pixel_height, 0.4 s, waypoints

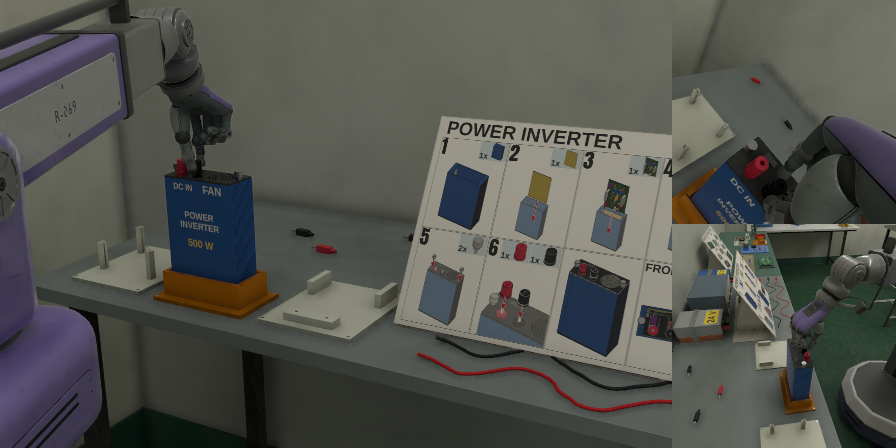R -218 316 1359, 0 100 0, 28 0 96, 3, tips 16 32 122, 16 66 122, 7 34 81, -8 30 74, -18 32 64. Base. Camera 535, -1 29 96, 100 2 0

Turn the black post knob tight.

R195160220500500500497t488509500i512492500m500500500r500499499l500500499 B500500500
